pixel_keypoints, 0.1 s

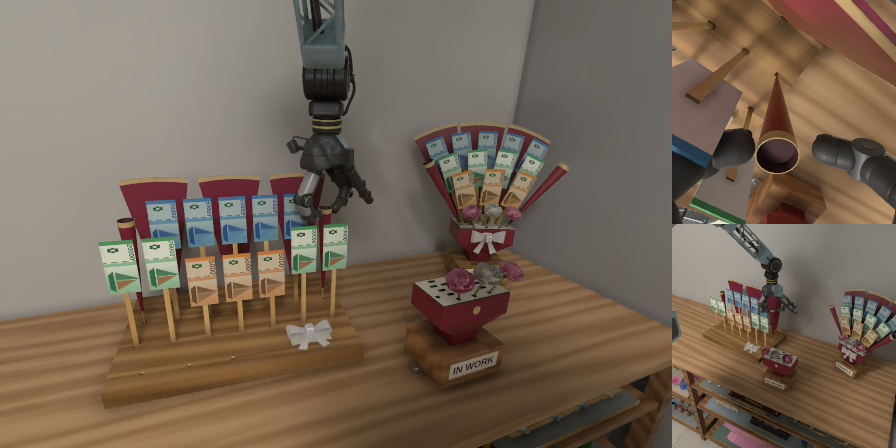R -21 -21 796, -1 92 39, 62 -30 73, 40, tips 0 -33 158, 30 124 157, 0 30 160, -30 123 159. Base. Camera 490, 3 -94 -33

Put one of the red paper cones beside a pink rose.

R490413506481497511497487502t500505500i500501499m500495500r500502498 B500500500
